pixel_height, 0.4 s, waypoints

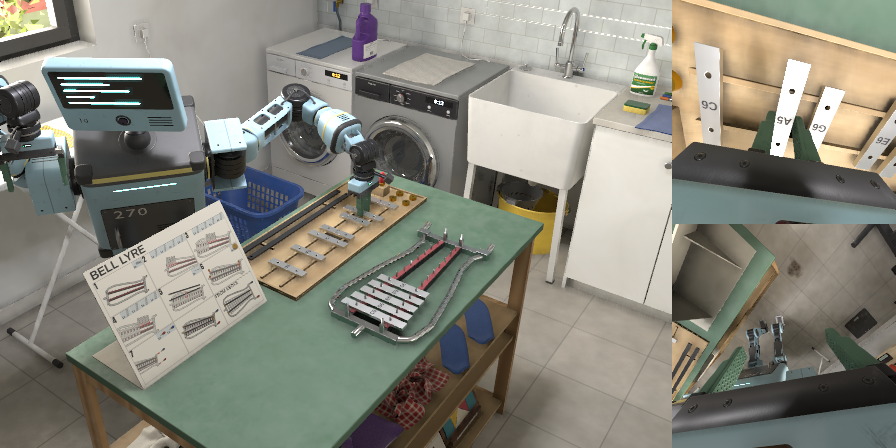R -703 759 1455, 0 100 0, -96 0 -29, 110. L 91 1113 1942, 1 100 0, -60 1 -80, 24. Base. Camera 1145, 0 51 86, 100 0 0

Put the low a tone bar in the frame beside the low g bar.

R037181386500500500500 L362208039499499500476 B500500500
